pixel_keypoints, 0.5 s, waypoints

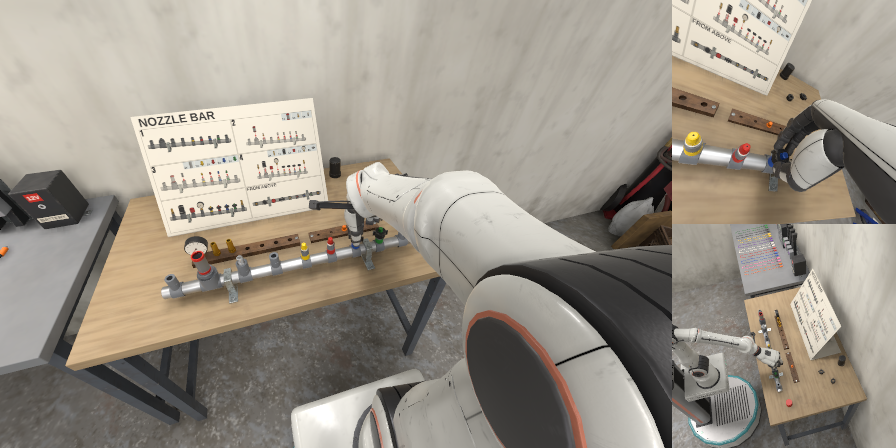R 55 31 784, 0 72 69, 7 -69 72, 19, tips 18 44 176, 33 83 177, 8 86 177, -14 61 80, -31 60 72. Base. Camera 681, 0 -72 -70

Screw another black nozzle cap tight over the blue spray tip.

R520466503516518511519511494t510544482i496479491m500478490r500500499l501500501 B500500500
